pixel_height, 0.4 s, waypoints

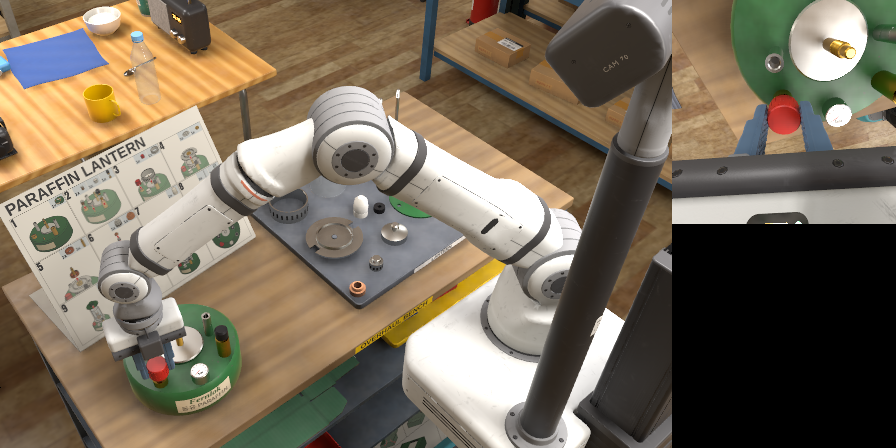R -289 958 670, 1 100 0, 90 -1 43, 31. Base. Camera 1074, 0 69 72, 100 0 0

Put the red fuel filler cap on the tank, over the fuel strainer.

R157369105500500500469 B500500500
